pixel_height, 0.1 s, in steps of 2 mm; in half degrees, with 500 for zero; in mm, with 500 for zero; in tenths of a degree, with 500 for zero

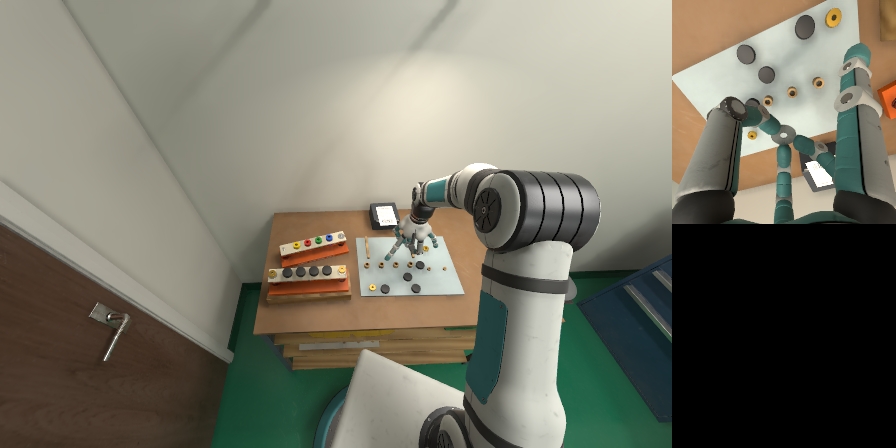R 268 728 518, 1 100 0, -28 0 96, 23, tips 0 -20 132, 98 -31 141, 11 16 133, -11 16 132, -95 -31 142. Base. Camera 1738, 0 76 65, 100 0 0

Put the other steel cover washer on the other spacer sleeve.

R392243505500501501485t500503498i505498496m499497498r501498499l501500500 B500500500
